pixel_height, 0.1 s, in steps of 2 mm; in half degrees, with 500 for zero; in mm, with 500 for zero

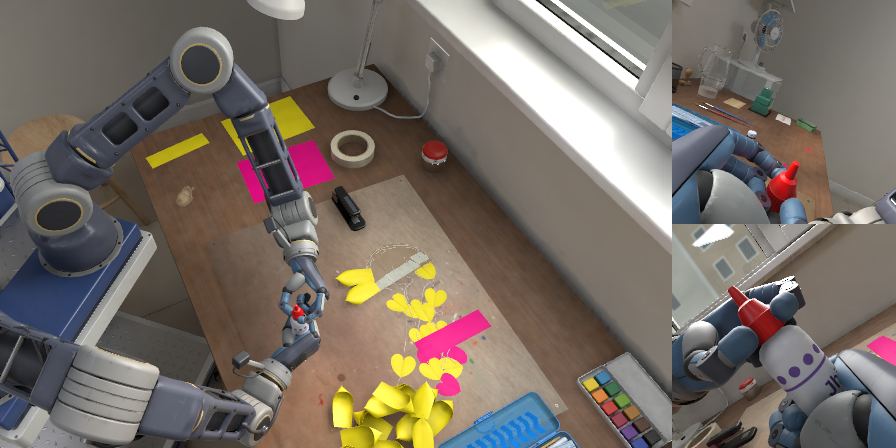R -67 937 523, -10 2 99, 99 -9 10, 0, tips 11 42 95, 17 30 70, 4 29 63, -8 25 60. L -72 879 468, -45 26 -86, -87 8 48, 1, tips 14 -27 88, 15 -51 94, 5 -30 56, -8 -34 48. Camera 1794, 0 79 61, 100 0 0

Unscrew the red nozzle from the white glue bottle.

R301307428500513499500t503511494i500498500m500499499r500501500 L293320457499483501499t503484492i503518486m500501502r500500501
